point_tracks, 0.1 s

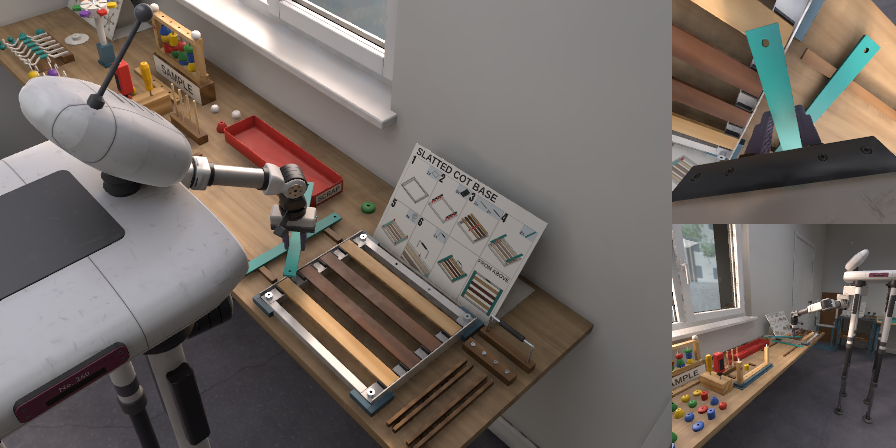R -107 54 1736, -1 70 72, -99 -8 6, 32. Base. Camera 1310, 0 -73 -68
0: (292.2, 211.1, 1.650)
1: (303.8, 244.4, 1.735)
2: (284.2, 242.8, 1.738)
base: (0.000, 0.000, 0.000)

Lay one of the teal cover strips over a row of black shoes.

0: (293.9, 217.1, 1.635)
1: (299.3, 250.6, 1.719)
2: (291.8, 249.1, 1.723)
